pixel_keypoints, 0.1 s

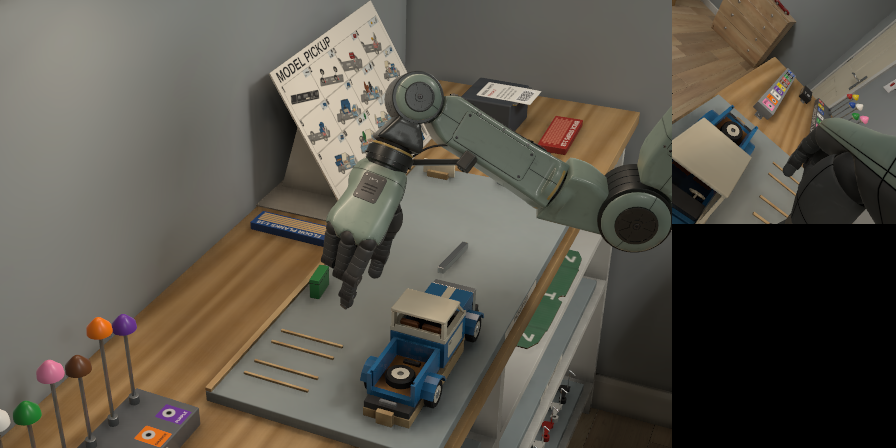R 36 80 1475, -12 82 56, -48 44 -76, 41, tips 19 15 149, 19 99 150, 8 52 90, -13 49 80. Camera 937, -2 -87 -50

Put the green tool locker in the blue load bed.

R530470524523559522506589525t500502500i500497500m500499500r500500500
